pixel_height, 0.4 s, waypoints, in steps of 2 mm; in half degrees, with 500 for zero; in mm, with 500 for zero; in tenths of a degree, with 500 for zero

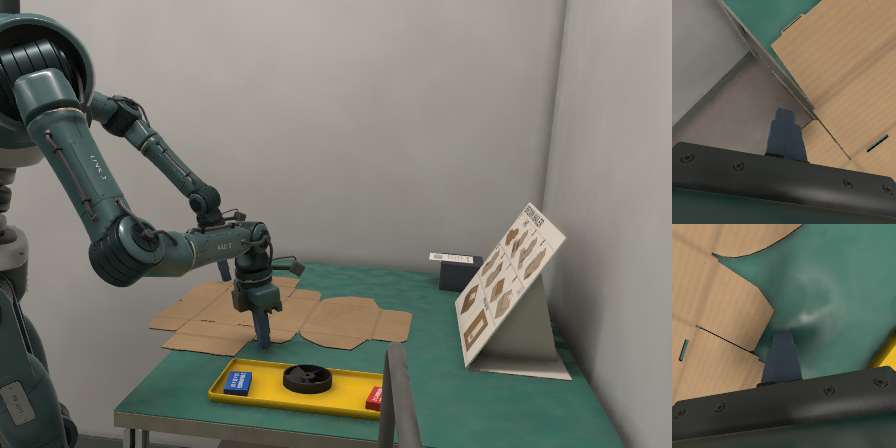R -109 477 1261, 17 98 9, 52 -1 -85, 0. L -253 480 1716, 26 95 14, 47 0 -88, 0. Base. Camera 1251, 1 19 98, 100 -6 0

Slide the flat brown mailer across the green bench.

R256338385500493501500 L223277385499502501500 B500500500
